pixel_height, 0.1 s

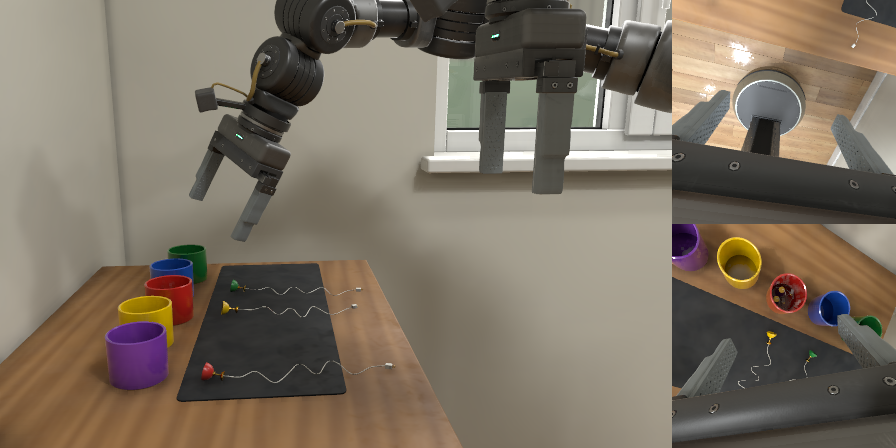R -161 155 789, -47 88 1, -61 -33 72, 110. L 152 60 492, 0 100 0, -9 0 100, 110. Camera 312, 0 22 98, 100 0 0

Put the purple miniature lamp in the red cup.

done
